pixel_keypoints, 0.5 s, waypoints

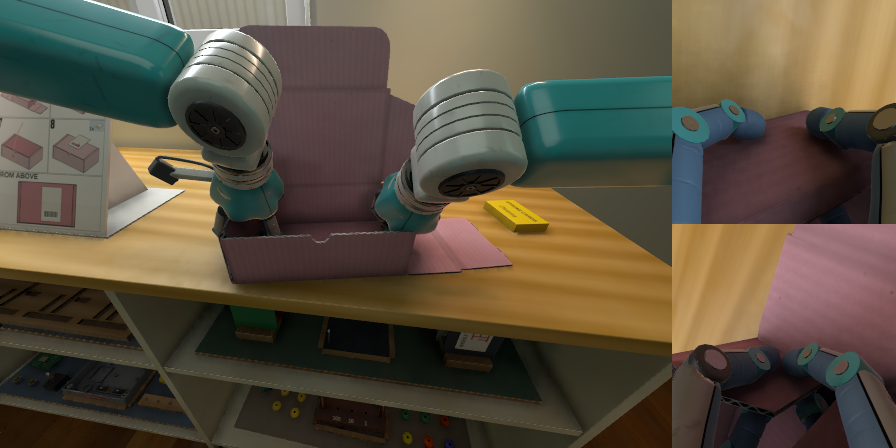R 89 -2 388, -2 28 96, -40 88 -26, 8, tips 0 -12 123, 8 0 123, 0 9 123, -5 0 122. L -125 -3 381, -20 45 87, -70 -69 19, 36, tips 0 26 120, 23 0 120, 0 -23 121, -16 0 121. Base. Head 0 31. Camera 224, 0 -86 -52

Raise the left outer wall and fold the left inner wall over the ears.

R582457510558491505554508510t500513493i482500488m500481488r518500488 L404424501408485496421506509t500494498i491500497m500514495r516500492 B500500500 E501500
